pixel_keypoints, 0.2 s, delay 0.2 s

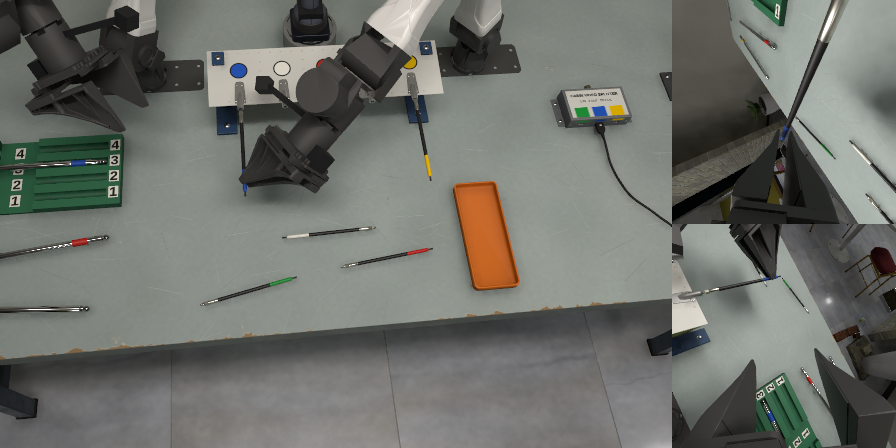R -292 -159 879, 39 78 49, -17 58 -79, 75. L -129 -68 922, -66 73 20, 56 29 78, 12. Camera 940, 5 -42 -91

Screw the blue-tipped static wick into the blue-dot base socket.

R245214500308310500280354500 L465334501420431502405418502
